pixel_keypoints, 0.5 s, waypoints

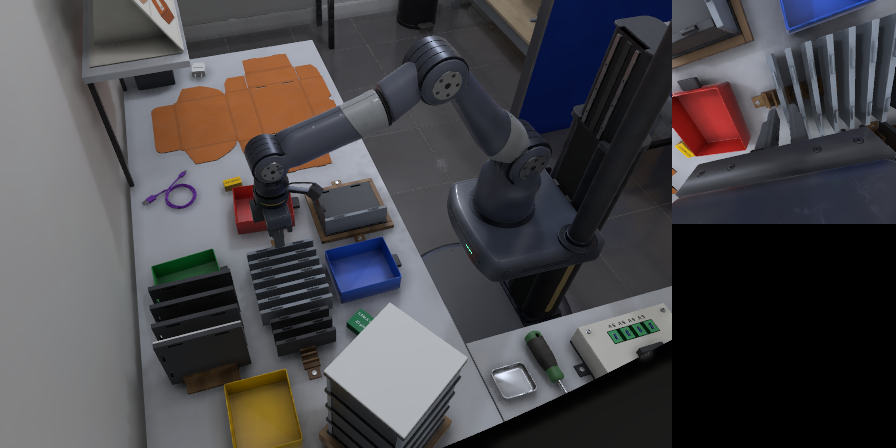R -122 28 1149, 1 65 76, 30 72 -62, 16. Base. Camera 969, -1 -66 -76

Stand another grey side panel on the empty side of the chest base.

R438483531441529528445548529
